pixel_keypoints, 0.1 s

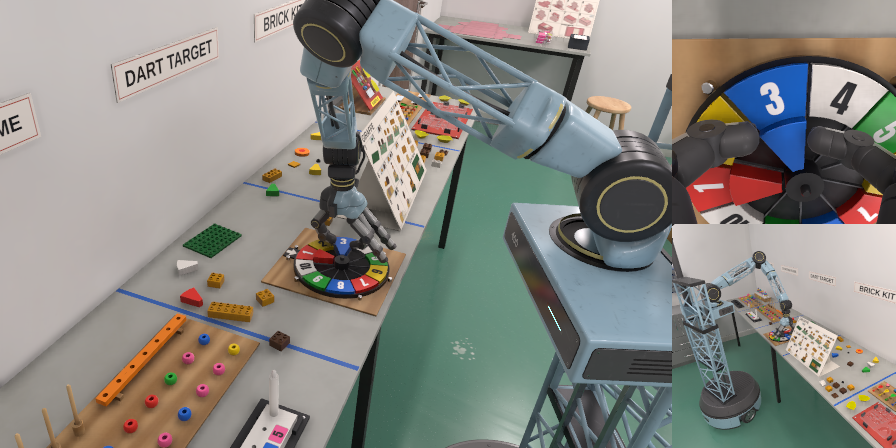R 19 54 1425, 1 84 54, 91 21 -35, 37, tips 0 -32 158, 30 123 158, 0 29 160, -30 122 159. Base. Camera 826, 6 -85 -53

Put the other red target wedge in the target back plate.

R506463494494518495518527493t500495500i500501499m500505499r500503498 B500500500
